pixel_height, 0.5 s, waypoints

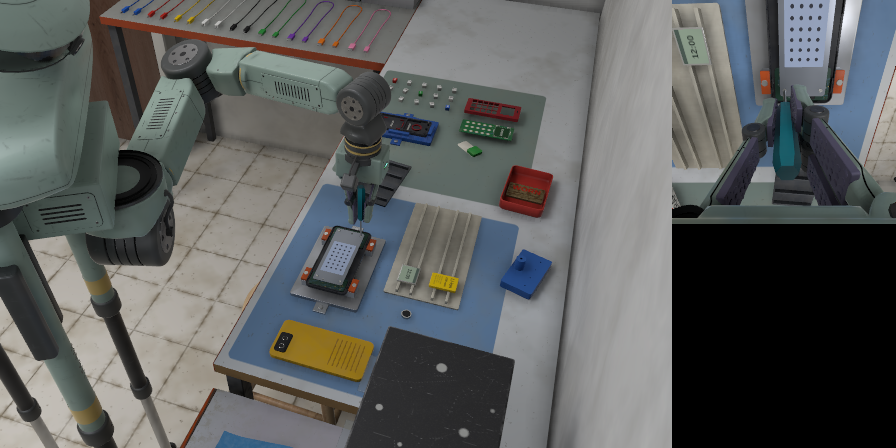R 41 826 909, 0 100 0, -94 0 34, 12. Base. Camera 926, -1 69 73, 100 1 0

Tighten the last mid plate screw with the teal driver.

R356204114500429500488
